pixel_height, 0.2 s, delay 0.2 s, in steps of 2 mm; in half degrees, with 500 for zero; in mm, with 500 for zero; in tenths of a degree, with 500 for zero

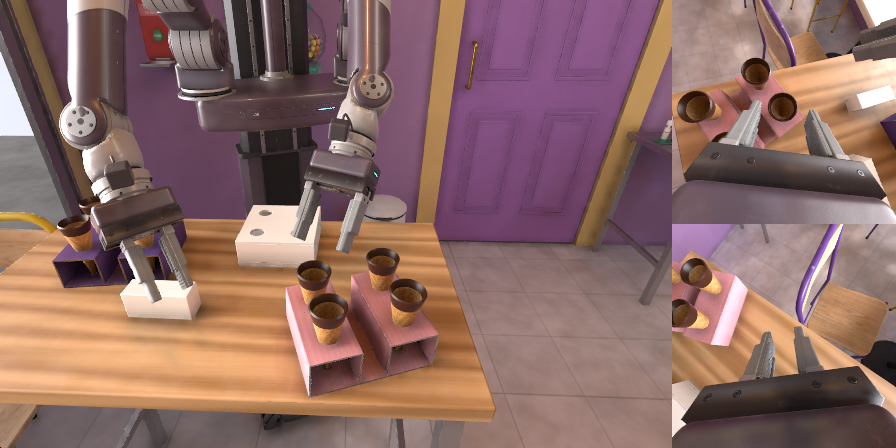R -218 322 396, 40 80 -45, -74 0 -67, 30. L -21 299 476, -31 77 -56, -88 -1 48, 62. Base. Camera 1307, 0 50 86, 100 0 0

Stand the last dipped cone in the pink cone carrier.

R168285493 L369197520501500501500 B500500500
